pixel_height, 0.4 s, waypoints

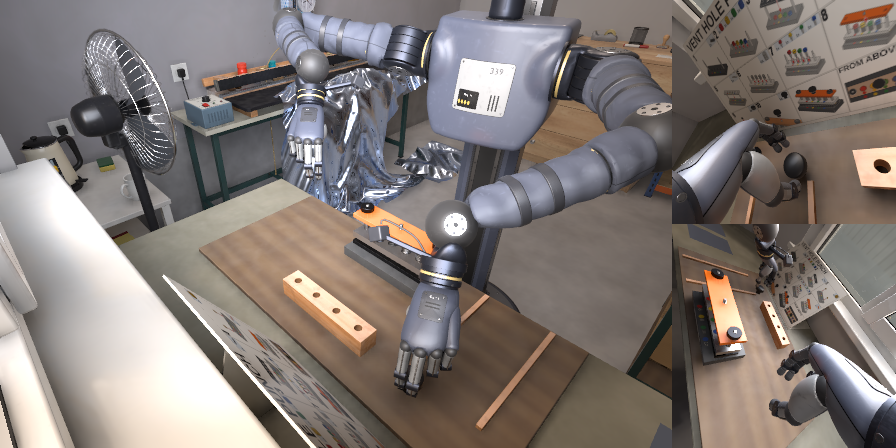R -48 415 822, 0 100 -1, -10 -1 -100, 36, tips 15 21 125, 24 72 125, 6 72 125, -10 40 66, -22 40 59. L 111 528 385, 0 100 0, 35 0 94, 51, tips 15 -14 124, 24 -80 125, 6 -80 125, -10 -40 66, -22 -39 59. Base. Camera 596, -1 57 82, 100 1 0

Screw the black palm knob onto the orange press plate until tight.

R315168181500500500501t500500500i500500500m501500500r500500500l500500500 L409373046499500500490t500494500i500505500m500505500r500500500l501500500
